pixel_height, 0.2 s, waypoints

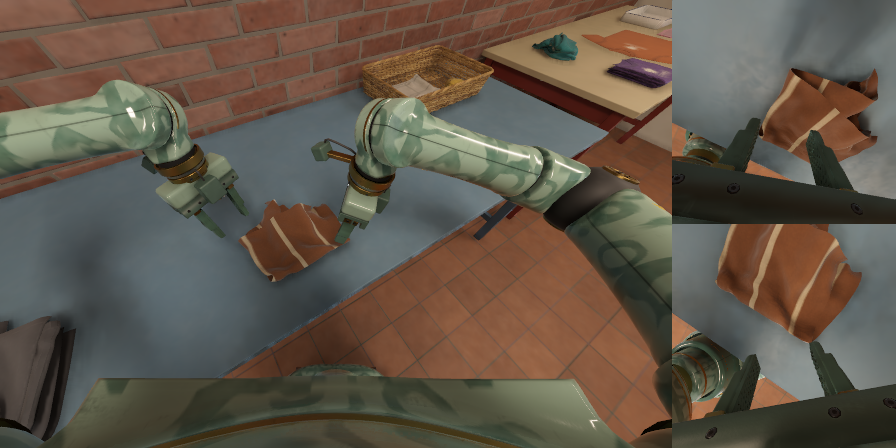R 17 372 250, -25 97 -2, 22 8 97, 57. L -213 372 259, 19 97 -11, 56 -1 83, 53. Base. Head 0 56. Camera 497, 0 83 56, 100 0 0

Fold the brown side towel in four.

R344223125 L233209126500508502499 B500500500
